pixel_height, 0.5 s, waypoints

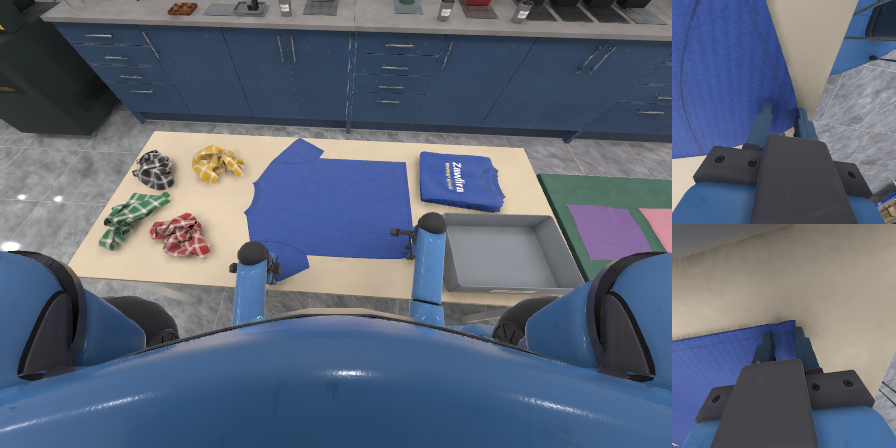R 279 796 303, 0 100 0, -7 0 -100, 30. L -223 796 213, 0 100 0, -7 0 -100, 34. Base. Head 0 62. Camera 810, 0 88 47, 100 0 0

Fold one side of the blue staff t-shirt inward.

R409249011499499501493 L273273012500500500493
